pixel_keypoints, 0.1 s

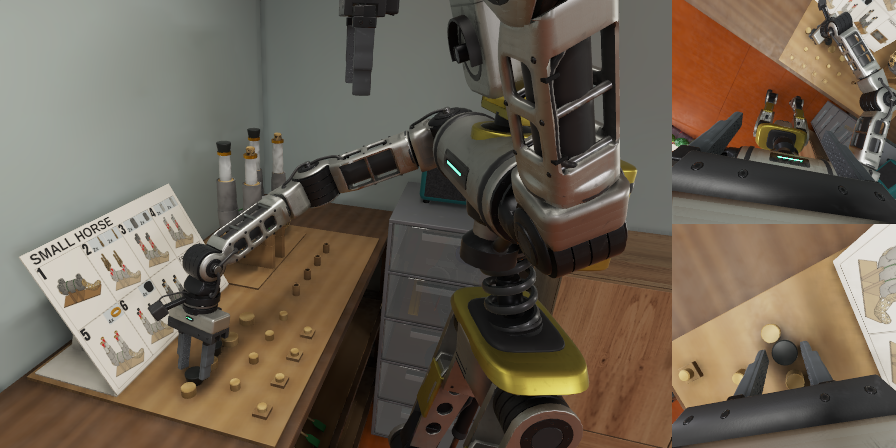R -271 274 887, -15 97 19, -87 -22 45, 45. L 27 -186 596, -3 92 40, -5 -40 91, 110. Base. Camera 648, 3 -92 -40

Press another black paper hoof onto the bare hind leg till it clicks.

R365632505370727506348710504 L525134500 B500500500
